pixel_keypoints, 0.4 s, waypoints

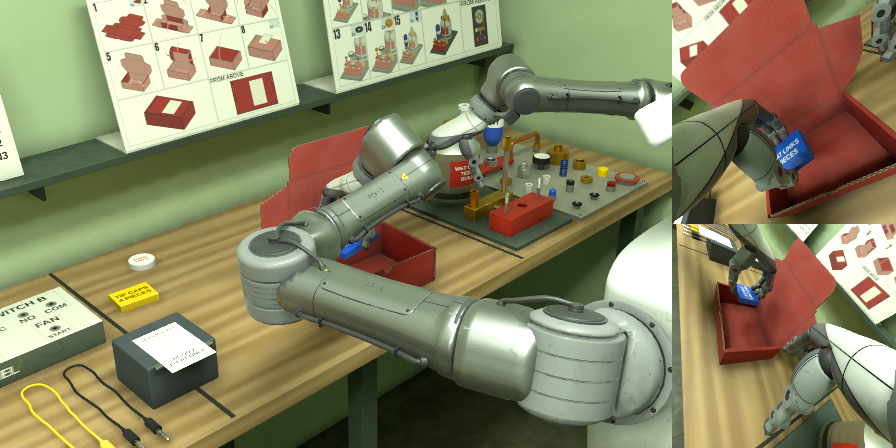R 216 -75 1591, 2 90 43, -100 -1 8, 104, tips 9 -10 133, 25 110 136, 6 112 135, -12 114 131. L 30 20 1473, 2 90 43, 67 30 -67, 47, tips 13 -18 134, 25 -80 135, 6 -81 135, -11 -77 131. Base. Camera 1573, -2 -90 -43

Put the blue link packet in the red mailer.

R612351500642440500578439500t500500500i499503499m500500500r500500500 L541430535551527538532513532t500477495i499512498m500508497r500502500
